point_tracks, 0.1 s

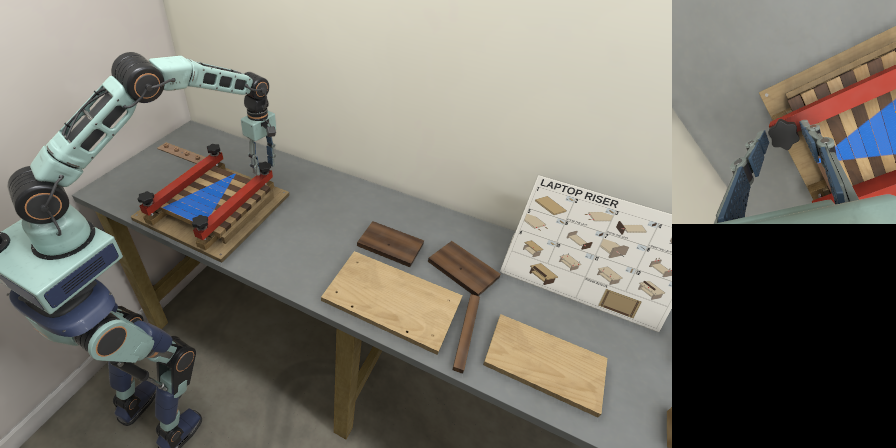R -245 -202 1479, -2 73 68, -63 52 -58, 57. Base. Camera 991, 2 -73 -68
0: (258.9, 132.3, 1.397)
1: (270.7, 158.3, 1.501)
2: (254.2, 168.4, 1.457)
base: (0.000, 0.000, 0.000)

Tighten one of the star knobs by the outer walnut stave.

0: (258.9, 132.1, 1.397)
1: (270.7, 158.2, 1.501)
2: (254.1, 168.3, 1.456)
